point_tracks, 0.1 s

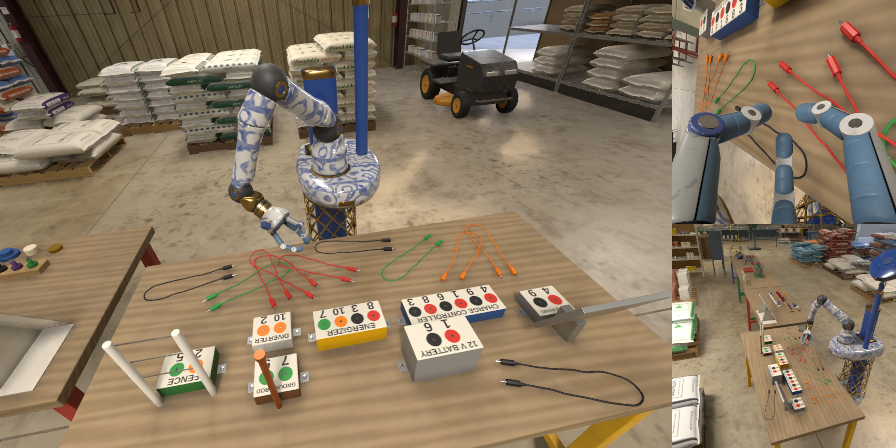R -102 58 950, 77 64 6, -49 53 70, 28, tips 0 -22 146, 19 11 146, -19 11 146. Base. Camera 714, -6 -80 -60
0: (272.9, 217.0, 0.943)
1: (305.8, 237.5, 0.934)
2: (299.6, 244.8, 0.967)
3: (0.000, -0.022, 0.146)
4: (0.019, 0.011, 0.146)
5: (-0.019, 0.011, 0.146)
base: (0.000, 0.000, 0.000)

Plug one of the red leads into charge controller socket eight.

0: (272.8, 217.0, 0.943)
1: (305.8, 237.5, 0.934)
2: (299.5, 244.9, 0.967)
base: (0.030, 0.023, 0.012)
